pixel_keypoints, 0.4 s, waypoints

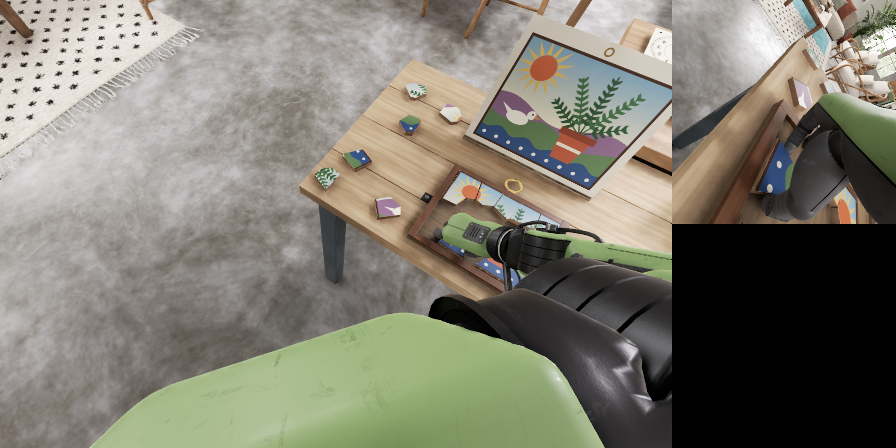R 254 40 706, 17 16 97, -84 -50 23, 31, tips 14 15 124, 15 77 125, 7 45 63, -10 43 56. Base. Head -17 64. Camera 680, 0 -44 -90

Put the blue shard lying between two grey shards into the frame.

R628513495629535494604515497t501497500i500501500m500500500r500500500 B500500500 E500500
